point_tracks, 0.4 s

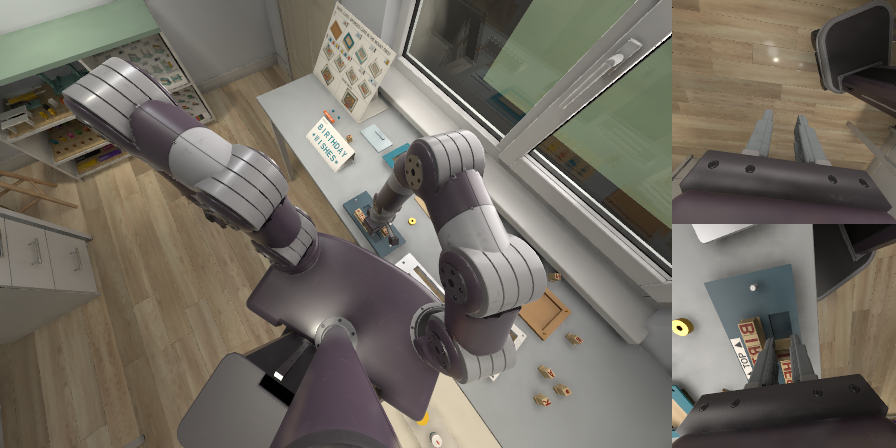R 138 22 814, 0 36 93, -84 50 -19, 21. L -331 -7 745, 0 37 93, 49 81 -32, 32. Base. Camera 818, 0 -36 -93
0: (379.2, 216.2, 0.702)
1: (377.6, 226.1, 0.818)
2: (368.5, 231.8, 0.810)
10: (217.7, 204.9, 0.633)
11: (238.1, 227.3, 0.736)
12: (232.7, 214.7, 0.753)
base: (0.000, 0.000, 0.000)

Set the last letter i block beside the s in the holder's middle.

0: (378.5, 217.5, 0.713)
1: (374.7, 228.5, 0.827)
2: (370.3, 231.3, 0.823)
